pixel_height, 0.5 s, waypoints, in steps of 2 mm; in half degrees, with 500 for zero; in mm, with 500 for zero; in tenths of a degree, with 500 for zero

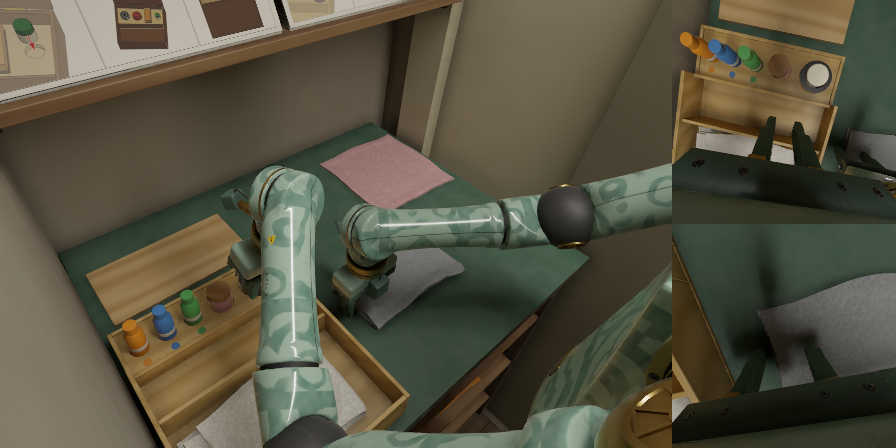R 74 678 505, 1 99 11, 76 -8 65, 52. L -95 553 437, -24 96 13, 76 10 64, 24. Base. Camera 1495, 3 69 72, 100 -4 0

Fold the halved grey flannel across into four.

R367296406500501501460 L260285471 B500500500
